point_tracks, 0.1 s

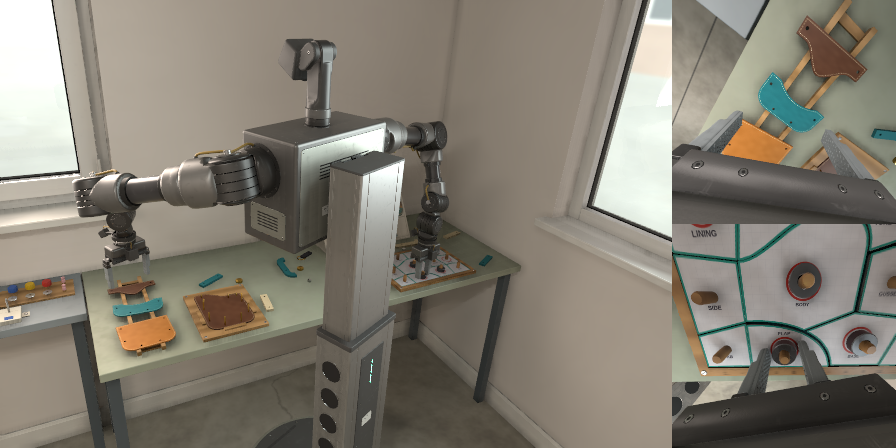R 326 187 1937, -5 91 41, 76 -23 61, 39. L -647 166 1605, -5 91 41, 62 -29 73, 110. Base. Camera 970, 5 -91 -41
0: (425.4, 244.0, 1.888)
1: (416.2, 274.7, 1.919)
2: (426.5, 270.2, 1.955)
10: (123.9, 241.8, 1.556)
11: (146.8, 268.9, 1.652)
12: (108.7, 284.0, 1.558)
base: (0.000, 0.000, 0.000)

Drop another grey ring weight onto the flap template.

0: (425.4, 244.0, 1.888)
1: (416.1, 274.8, 1.918)
2: (426.8, 270.1, 1.956)
10: (123.9, 241.7, 1.556)
11: (146.8, 268.8, 1.653)
12: (108.7, 283.9, 1.558)
